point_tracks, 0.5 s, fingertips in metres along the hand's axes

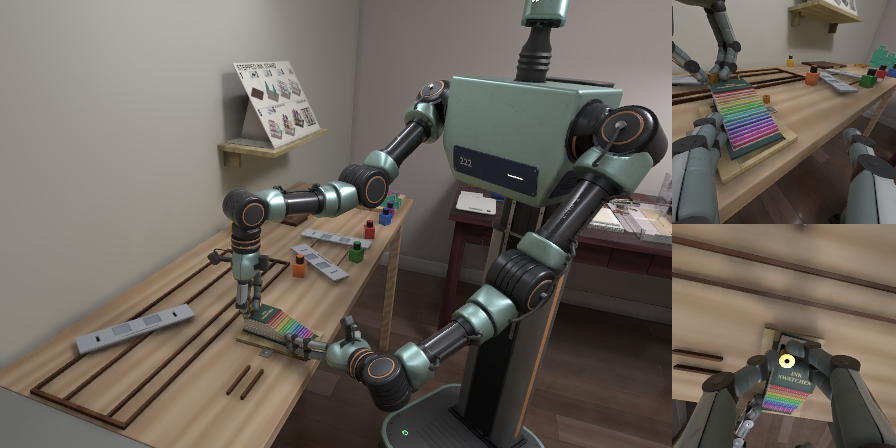R -193 186 949, -5 92 38, 9 -38 92, 10, tips 0 -14 145, 12 10 146, -12 16 147. L -31 237 941, -51 -15 85, 86 -16 49, 126, tips 0 75 145, 12 -74 147, -12 -72 147. Base. Camera 615, 5 -92 -39
0: (245.5, 259.1, 0.903)
1: (245.1, 311.5, 0.935)
2: (248.9, 303.9, 0.962)
3 thumb: (0.000, -0.014, 0.145)
4 index: (0.012, 0.010, 0.146)
5 middle: (-0.012, 0.016, 0.147)
10: (350.5, 354.6, 0.839)
11: (349.2, 322.8, 0.976)
12: (290.4, 341.6, 0.905)
13 thumb: (0.000, 0.075, 0.145)
14 index: (0.012, -0.074, 0.147)
15 middle: (-0.012, -0.072, 0.147)
base: (0.000, 0.000, 0.000)

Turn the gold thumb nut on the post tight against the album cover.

0: (246.8, 258.9, 0.904)
1: (252.0, 309.5, 0.944)
2: (244.7, 305.4, 0.957)
3 thumb: (0.000, -0.011, 0.146)
4 index: (0.012, 0.007, 0.147)
5 middle: (-0.012, 0.011, 0.147)
10: (350.5, 354.5, 0.839)
11: (349.2, 322.8, 0.976)
12: (290.4, 341.6, 0.905)
14 index: (0.012, -0.073, 0.147)
15 middle: (-0.012, -0.073, 0.147)
base: (0.000, 0.000, 0.001)
